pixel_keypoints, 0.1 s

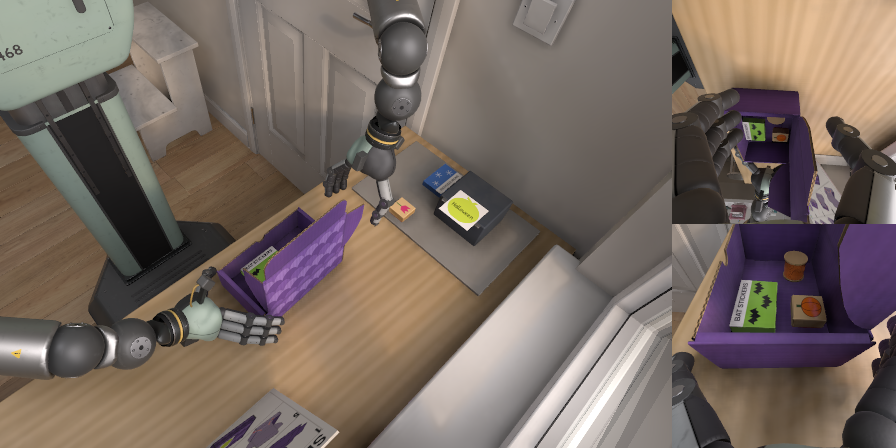R -176 145 855, 61 -17 77, 73 50 -46, 126, tips 0 -98 129, 23 98 132, 0 97 132, -23 97 133. L 40 -45 874, -27 71 66, 71 60 -36, 89, tips 0 54 145, 23 -52 147, 0 -52 147, -23 -52 147. Base. Camera 1608, 5 -56 -83

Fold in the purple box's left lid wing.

R358638503388577502435642502t500504503i500499500m500499500r500499500 L538392500540492499498441501t500500500i500500500m500500500r500500500 B500500500
